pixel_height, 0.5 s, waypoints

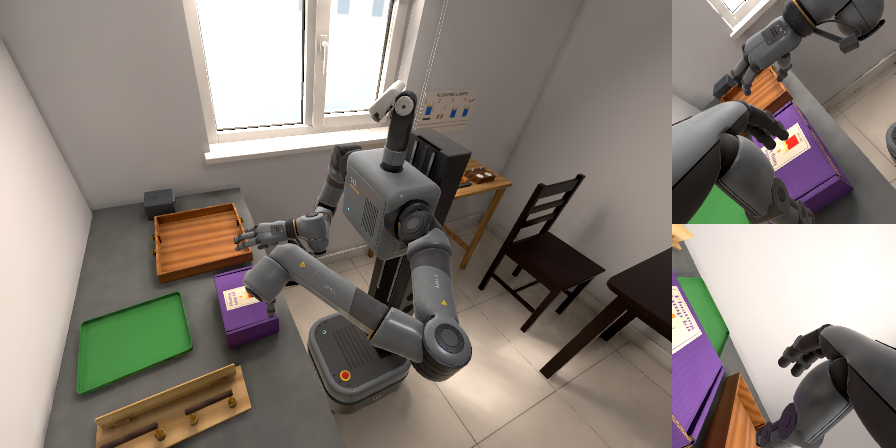R -220 691 727, -71 67 21, -66 -53 -53, 70, tips 17 4 123, 28 90 125, 6 90 125, -13 40 67. L -130 672 509, 0 100 1, 43 1 -90, 80, tips 16 1 124, 28 -95 125, 6 -95 124, -13 -40 66. Base. Camera 860, 5 62 78, 100 -9 0

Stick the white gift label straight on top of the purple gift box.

done
